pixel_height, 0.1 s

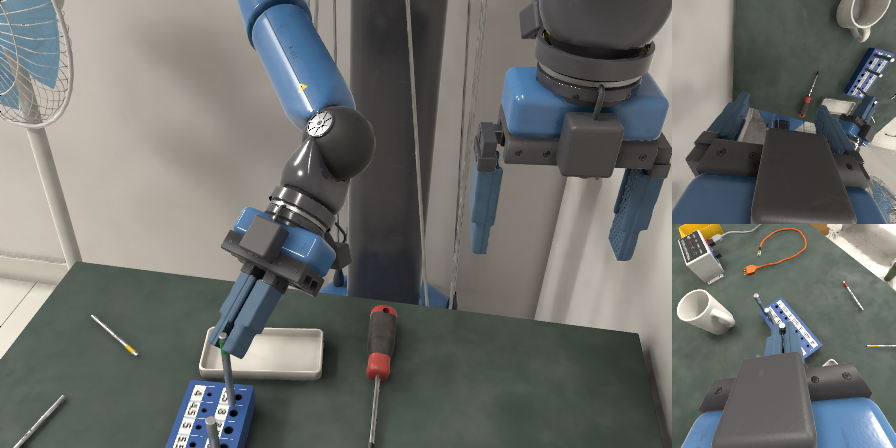R -101 483 466, -46 57 -68, -83 0 56, 7. L 160 314 411, 0 100 0, -100 0 8, 94. Camera 617, 0 60 80, 100 0 0

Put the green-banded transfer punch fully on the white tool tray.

R231336136503503494493 L550233303
